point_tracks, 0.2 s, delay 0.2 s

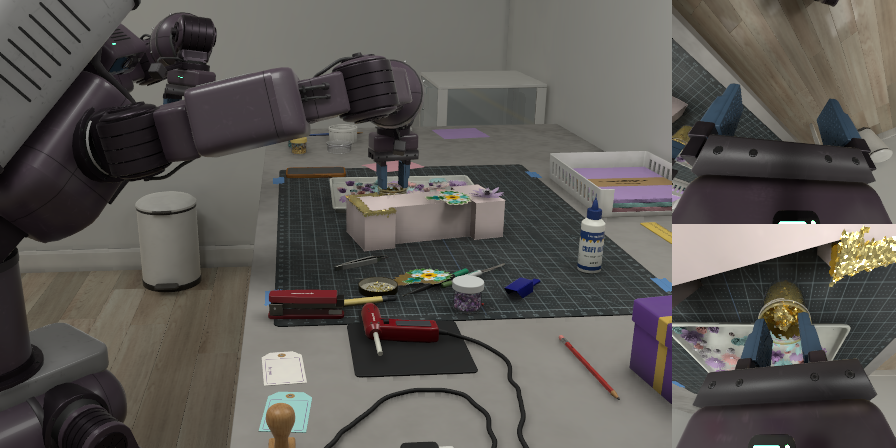R 120 -90 1644, 1 95 31, -97 8 -22, 35. L -302 -209 1583, -12 98 17, -75 -20 63, 94. Camera 514, -1 -95 -31
0: (392.6, 124.1, 1.607)
1: (404.0, 179.5, 1.650)
2: (379.3, 181.2, 1.638)
10: (191.8, 60.4, 1.562)
11: (169.7, 117.0, 1.619)
12: (204.9, 123.6, 1.547)

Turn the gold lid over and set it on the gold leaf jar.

0: (392.9, 115.0, 1.599)
1: (404.3, 170.8, 1.642)
2: (379.3, 172.4, 1.631)
10: (191.8, 60.5, 1.561)
11: (169.7, 117.0, 1.619)
12: (204.9, 123.7, 1.547)
